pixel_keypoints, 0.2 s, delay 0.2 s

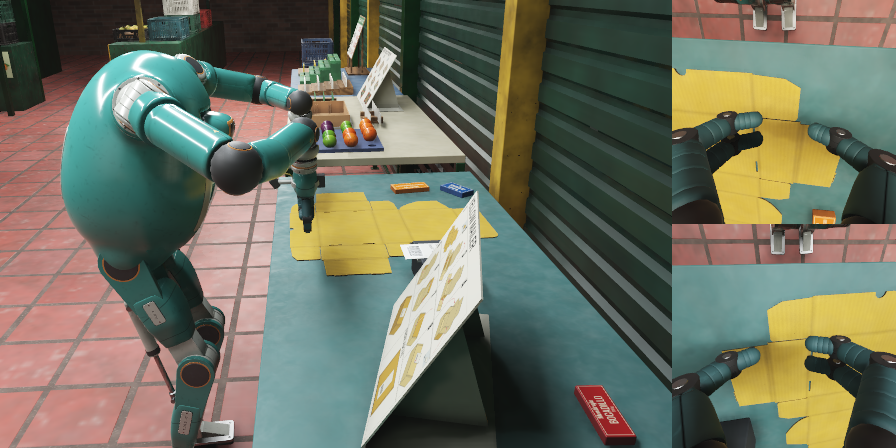R -69 3 1444, 2 87 49, -8 -49 87, 44, tips 0 -33 132, 12 28 130, -12 28 130. L -97 -124 1790, 3 97 26, -6 -25 96, 45, tips 0 33 132, 12 -29 131, -12 -29 131. Base. Camera 1410, -1 -93 -37

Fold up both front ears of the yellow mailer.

R468443504471518506470501502t500503498i500499500m500499500 L465383503467440500467446505t500498497i500502500m500502500
